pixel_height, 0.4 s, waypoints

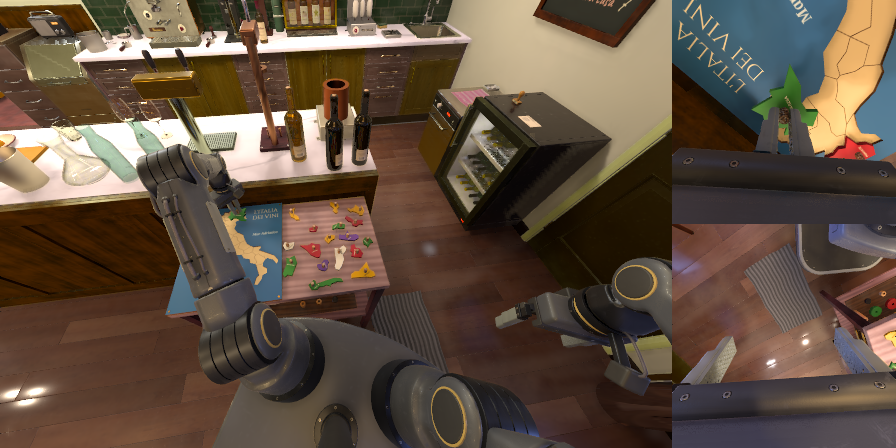R 391 479 89, 0 100 0, -96 0 28, 110. L -398 692 571, 0 100 0, -63 0 -78, 10. Base. Camera 767, 0 81 59, 100 0 0

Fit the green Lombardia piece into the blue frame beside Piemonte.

R534330287500500500500 L213212068501467500497 B500500500
